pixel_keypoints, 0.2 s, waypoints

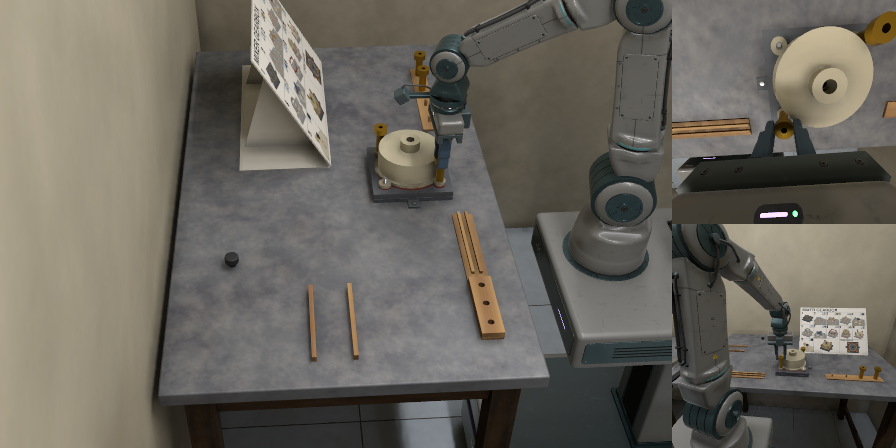R 207 -132 1781, -1 74 67, -9 -67 74, 25. Base. Camera 1161, 0 -75 -66

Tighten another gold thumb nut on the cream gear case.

R610323500602404505606395494 B500500500
